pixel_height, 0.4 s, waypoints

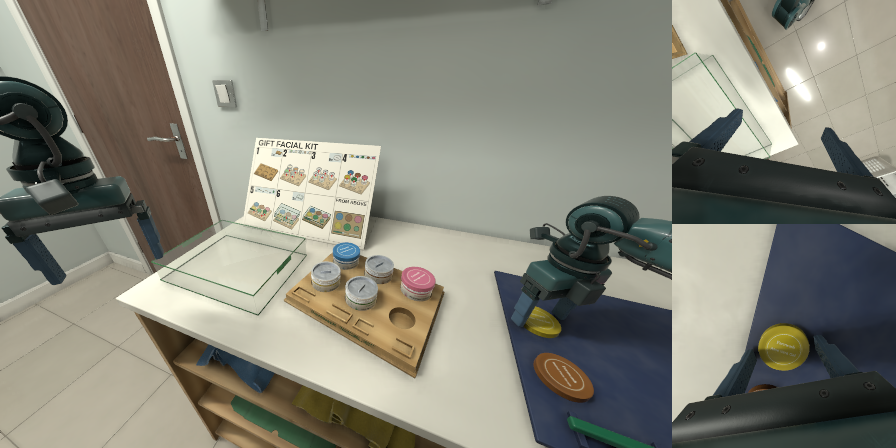R 391 372 304, 1 100 1, 99 -1 16, 81. L -346 226 283, 0 100 0, -87 0 -49, 110. Base. Camera 400, 0 49 87, 100 0 0

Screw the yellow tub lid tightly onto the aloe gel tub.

R538316023 L109260174 B500500500
